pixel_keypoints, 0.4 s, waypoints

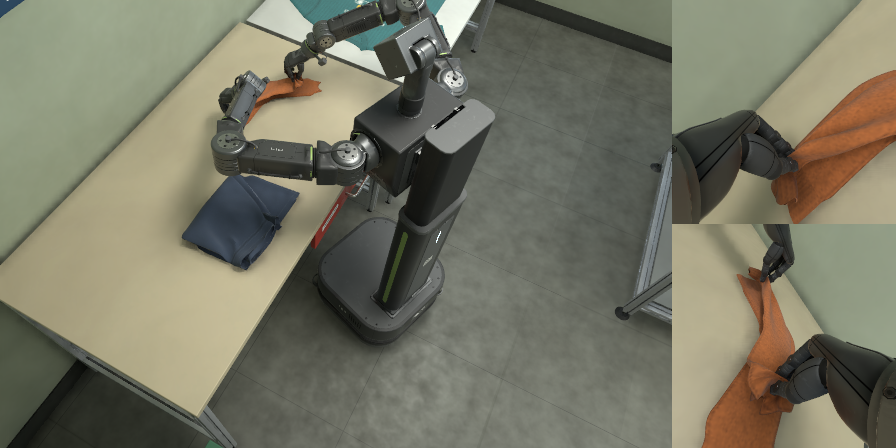R -149 -514 1808, -8 52 85, -99 3 -12, 0, tips 13 29 105, 18 41 105, 2 41 106, -10 39 103, -23 40 92. L -342 -385 1719, -8 50 87, 84 49 -21, 1, tips 13 -28 105, 18 -42 105, 5 -42 106, -11 -38 103, -23 -40 92. Base. Camera 2158, 5 -52 -86

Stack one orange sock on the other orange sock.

R459250511462290511456290511t505536481i497481490m503489494r500500500l500500500 L396297512401338511398335510t505463480i498520490m499510494r500500500l500500500 B500500500
